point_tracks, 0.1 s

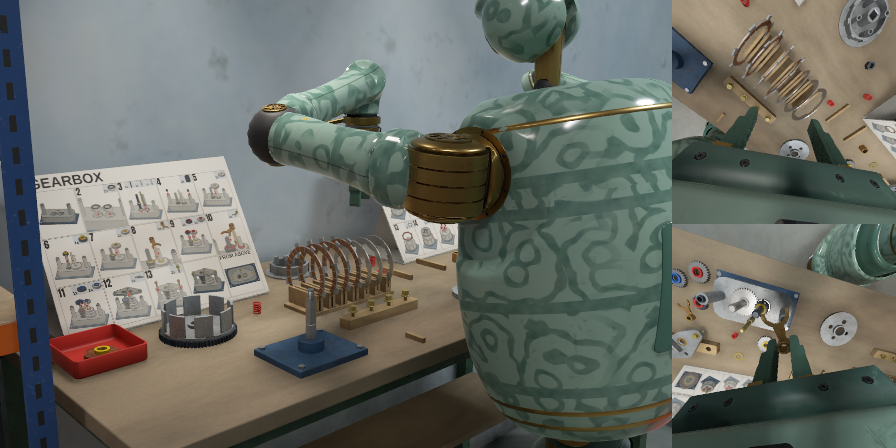R 424 -79 1556, 1 98 21, -35 20 -92, 17. L 47 -53 1420, -1 98 22, 27 -21 94, 70. Base. Camera 466, 0 -98 -22
0: (541.0, 127.4, 1.530)
1: (538.9, 183.7, 1.573)
2: (537.2, 186.4, 1.539)
10: (360.7, 132.1, 1.394)
11: (364.9, 191.3, 1.463)
12: (353.6, 199.3, 1.378)
base: (0.000, 0.000, 0.000)

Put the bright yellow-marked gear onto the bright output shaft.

0: (540.9, 127.2, 1.530)
1: (538.4, 184.2, 1.565)
2: (537.5, 185.7, 1.546)
10: (365.1, 132.5, 1.400)
11: (370.3, 191.2, 1.469)
12: (356.9, 199.4, 1.385)
